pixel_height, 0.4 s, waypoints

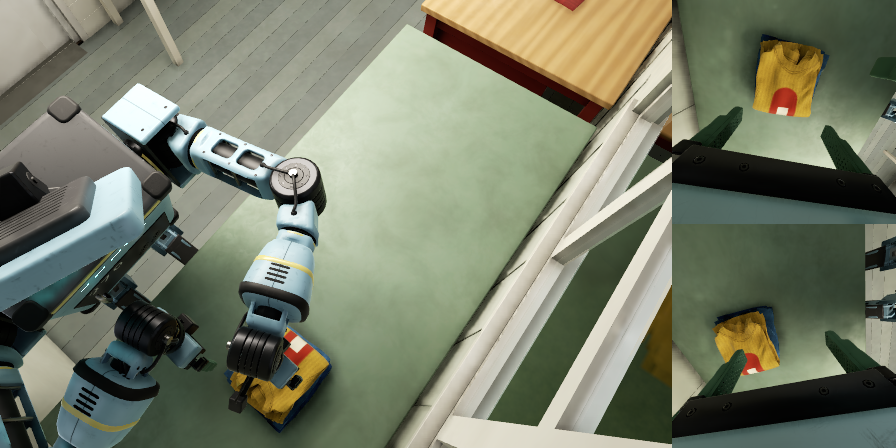R -321 928 107, 1 100 -1, -75 2 66, 110. L -149 922 78, -2 100 4, -75 -4 66, 110. Base. Camera 1180, -3 93 37, 100 3 0

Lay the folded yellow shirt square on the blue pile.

R183342264500500500500 L270343272501500500500 B500500500
